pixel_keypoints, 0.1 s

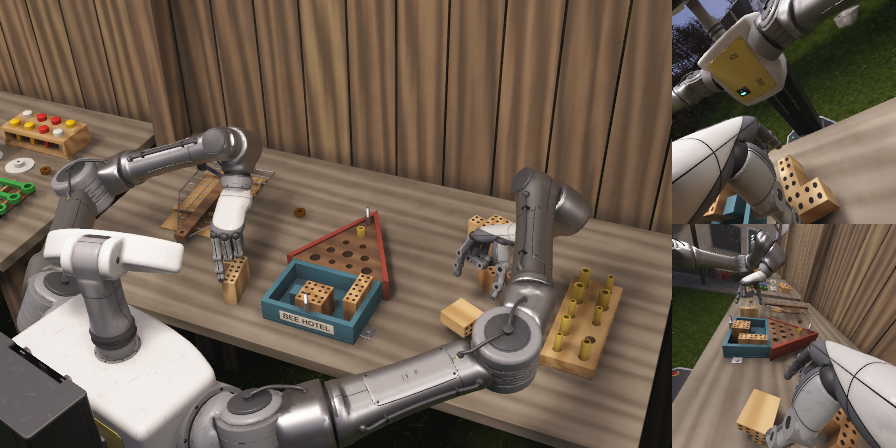R 267 109 1619, -26 89 37, -62 -45 65, 49, tips 11 6 134, 16 96 136, 7 47 80, -11 44 71. L -223 70 1760, 4 80 60, 17 -60 78, 70, tips 9 8 134, 16 -110 135, 7 -47 80, -11 -43 71. Base. Camera 1188, -4 -80 -60

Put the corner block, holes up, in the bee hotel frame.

R659501499649597500625571498t500500500i500500500m500500500r500500500 L386479500399528501387570499t500500500i499500500m500500500r499500500 B500500500
